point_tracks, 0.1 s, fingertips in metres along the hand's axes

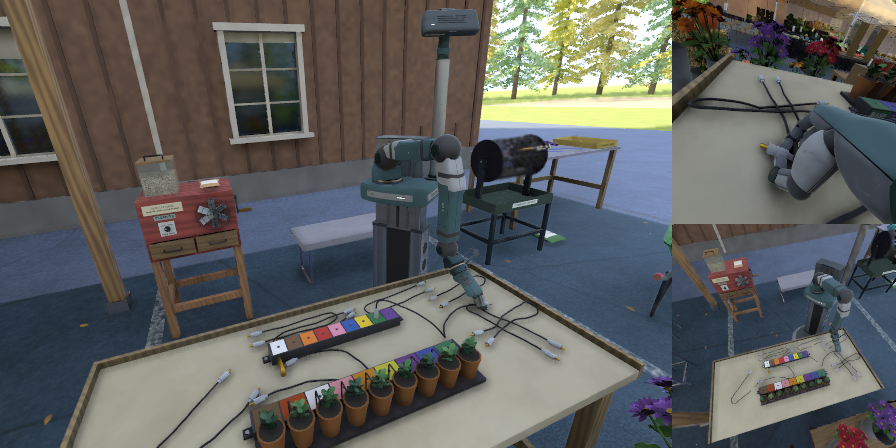R 516 292 1150, 49 83 27, -6 34 -94, 2, tips 18 33 106, 18 56 108, 6 44 65. Base. Camera 712, -5 -93 -37
0: (468.7, 279.4, 1.117)
1: (480.7, 304.3, 1.160)
2: (482.9, 307.9, 1.139)
3 thumb: (0.018, 0.033, 0.106)
4 index: (0.018, 0.056, 0.108)
5 middle: (0.006, 0.044, 0.065)
base: (0.000, 0.000, 0.000)

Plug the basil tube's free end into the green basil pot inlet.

0: (459.2, 281.1, 1.133)
1: (478.0, 304.9, 1.160)
2: (479.0, 308.2, 1.142)
3 thumb: (0.018, 0.038, 0.104)
4 index: (0.020, 0.049, 0.105)
5 middle: (0.006, 0.045, 0.063)
